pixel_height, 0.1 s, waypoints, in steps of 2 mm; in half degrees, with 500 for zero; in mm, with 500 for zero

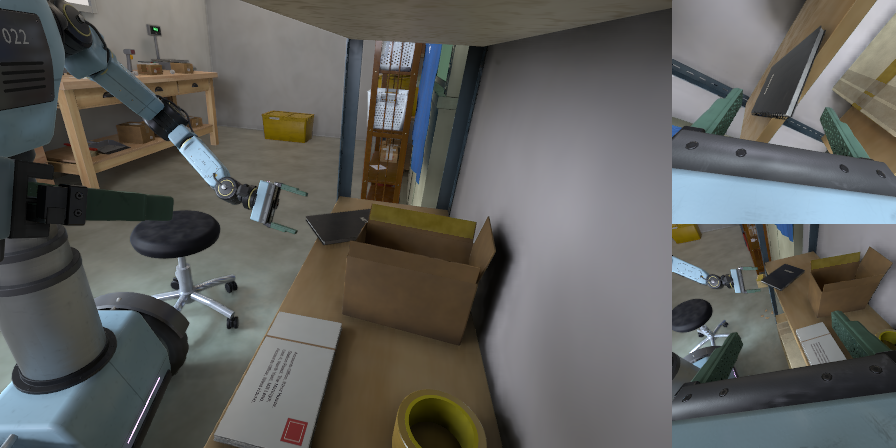R -197 129 282, 40 39 83, 91 -12 -39, 110. L -83 390 848, 94 13 -30, -23 92 -32, 96. Camera 1041, 3 44 90, 100 -6 0

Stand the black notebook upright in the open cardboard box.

R108201456 L297212322514514487500
